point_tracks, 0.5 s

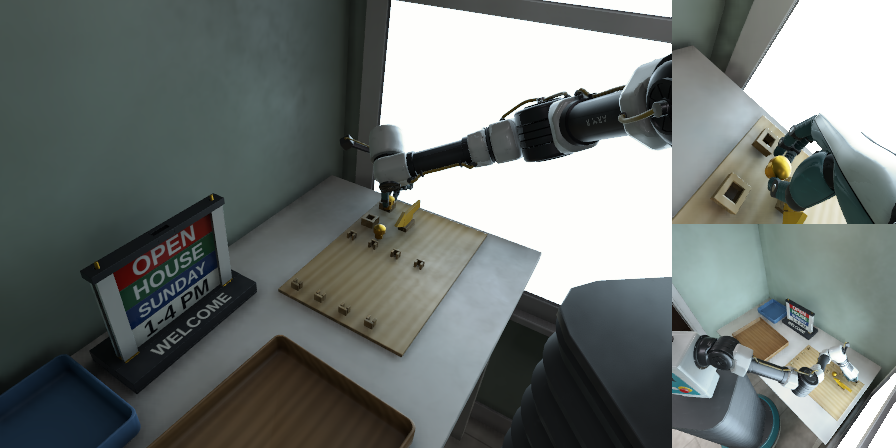R 133 -64 1172, -3 81 58, 44 -51 74, 23, tips 15 26 124, 24 65 125, 6 65 125, -10 42 58, -21 39 54. Base. Camera 698, 3 -81 -58
0: (393.1, 154.6, 1.102)
1: (384.8, 201.7, 1.156)
2: (391.0, 193.6, 1.188)
3: (0.015, 0.026, 0.124)
4: (0.024, 0.065, 0.125)
5: (0.006, 0.065, 0.125)
6: (-0.010, 0.042, 0.058)
7: (-0.021, 0.039, 0.054)
base: (0.000, 0.000, 0.000)

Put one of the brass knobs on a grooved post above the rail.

0: (353.3, 136.3, 1.035)
1: (351.5, 186.3, 1.093)
2: (349.6, 180.1, 1.116)
3: (0.016, 0.033, 0.123)
4: (0.023, 0.061, 0.124)
5: (0.006, 0.063, 0.124)
7: (-0.020, 0.039, 0.055)
